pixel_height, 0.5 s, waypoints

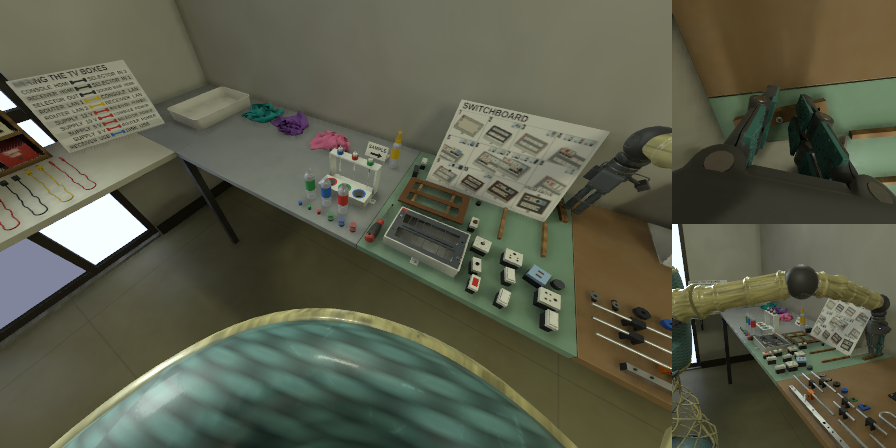R 831 556 540, 0 100 0, -83 0 -57, 24. Base. Camera 602, 0 77 63, 100 0 0

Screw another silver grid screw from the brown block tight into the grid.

R573205036500500500491 B500500500
